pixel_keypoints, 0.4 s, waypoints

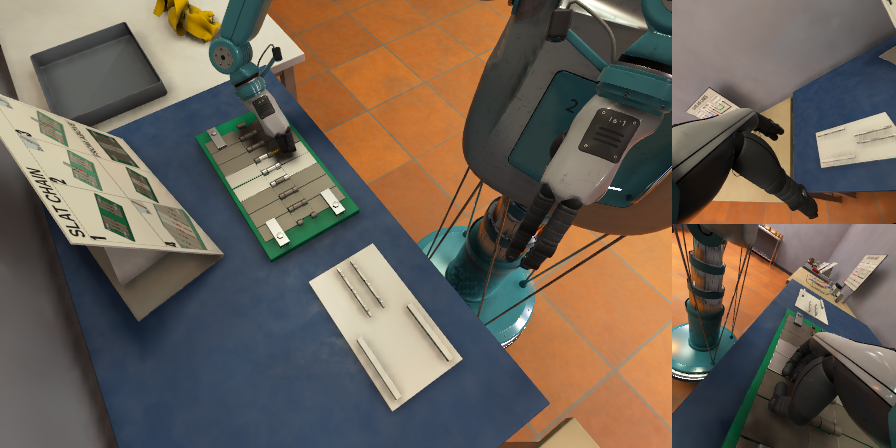R -109 -184 896, 22 41 89, 42 78 -46, 5, tips 17 32 106, 18 61 108, 6 43 74. L 224 -12 438, 2 49 87, 50 -76 42, 96, tips 15 12 123, 21 -106 124, 4 -106 125. Base. Camera 702, -2 -49 -87

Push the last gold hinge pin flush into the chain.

R425331498444379496446387500t500501500i500500500m500500500 L756376500 B500500500
